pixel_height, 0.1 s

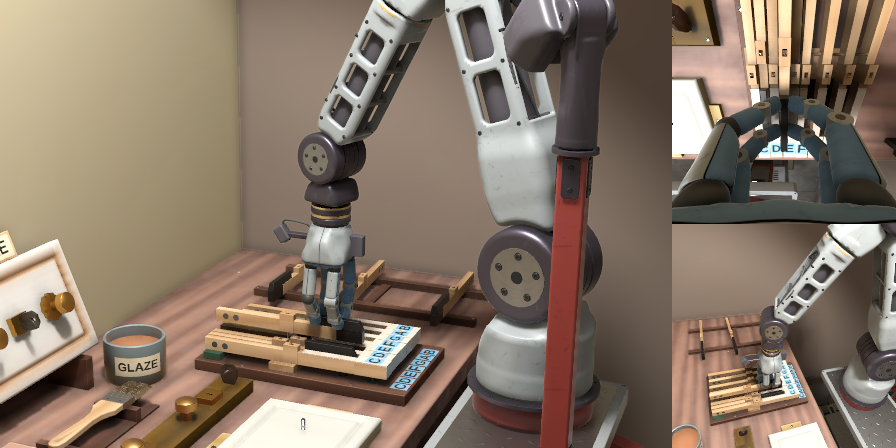R -7 612 1594, -1 100 1, 35 0 94, 4, tips 19 -9 146, 18 11 146, -18 10 146, -18 -10 146. Camera 708, 0 28 96, 100 -1 0

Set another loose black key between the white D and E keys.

R328319090500500500496t500518491i500474486m500474486r500525487
